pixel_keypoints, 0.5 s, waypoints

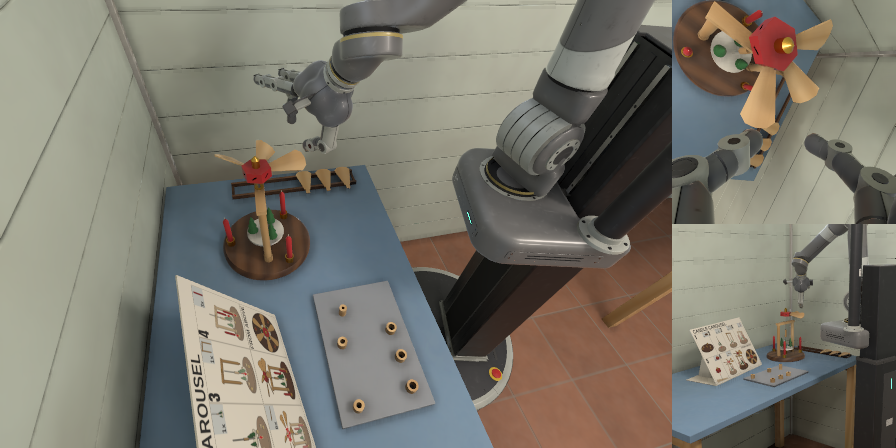R -73 -200 721, -44 25 86, -53 -85 -3, 42, tips 0 -34 176, 30 124 157, 0 32 178, -30 122 160. Base. Camera 774, 6 -65 -76

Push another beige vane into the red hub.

R486282615481355595458328596t500500500i500499501m500500501r500504496 B500500500
